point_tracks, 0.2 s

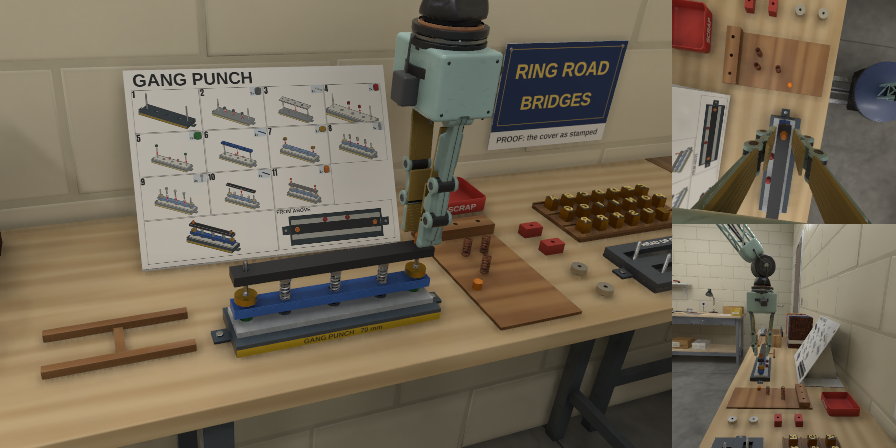R 117 -3 852, -6 88 48, 35 47 -81, 32. Camera 533, 6 -88 -48
0: (433.5, 137.2, 0.795)
1: (412.8, 211.8, 0.873)
2: (430.8, 229.7, 0.831)

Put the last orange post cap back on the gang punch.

0: (448.4, 121.1, 0.791)
1: (426.4, 197.5, 0.870)
2: (445.1, 214.8, 0.827)
